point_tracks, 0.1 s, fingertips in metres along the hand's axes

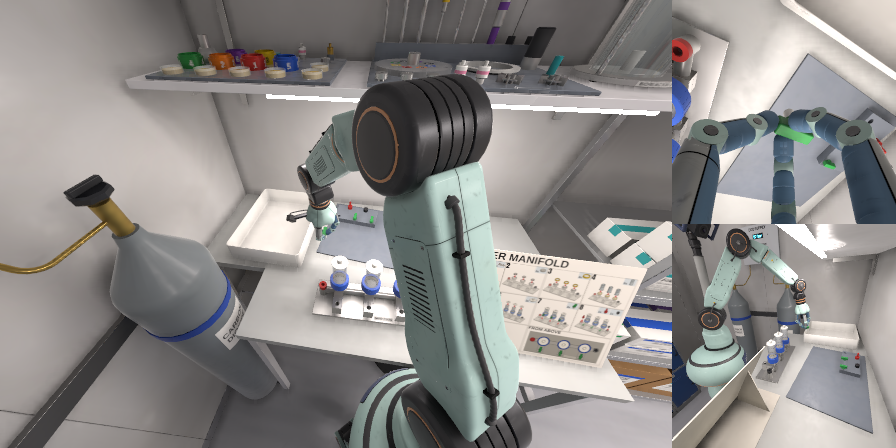R -41 29 750, 3 59 80, 20 -79 58, 11, tips 0 -14 146, 12 6 146, -12 6 145. Base. Camera 724, 0 -72 -69
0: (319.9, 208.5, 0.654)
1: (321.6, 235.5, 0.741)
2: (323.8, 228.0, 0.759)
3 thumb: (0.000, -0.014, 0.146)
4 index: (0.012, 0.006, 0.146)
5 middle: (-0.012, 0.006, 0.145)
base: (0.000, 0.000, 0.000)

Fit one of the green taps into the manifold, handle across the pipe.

0: (313.8, 218.4, 0.599)
1: (316.8, 245.0, 0.689)
2: (318.3, 239.6, 0.701)
3 thumb: (0.000, -0.008, 0.143)
4 index: (0.003, 0.001, 0.141)
5 middle: (-0.003, 0.002, 0.141)
